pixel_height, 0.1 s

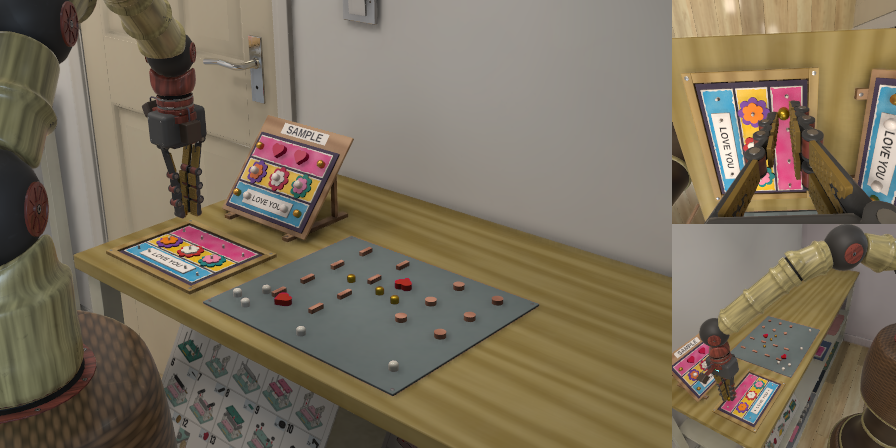R -290 655 1653, 0 100 0, 70 0 72, 13. Base. Camera 716, -1 39 92, 100 3 0

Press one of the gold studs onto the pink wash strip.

R183209048501500500487 B500500500
